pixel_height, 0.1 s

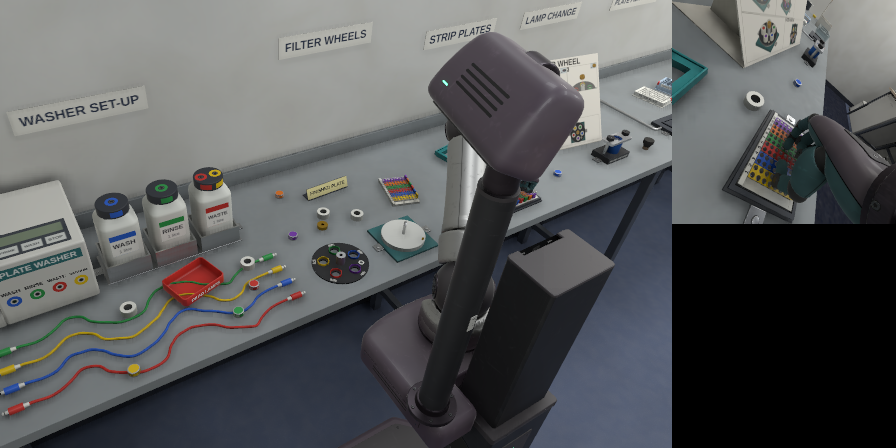R 594 988 1348, 0 100 1, 85 0 53, 9, tips 18 30 107, 18 63 109, 6 45 62, -10 42 56, -22 42 51. Base. Camera 1007, 4 64 76, 100 -6 0

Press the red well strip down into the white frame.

R511193021500500498500t500500500i500501500m500498507r500499504l500499504 B500500500
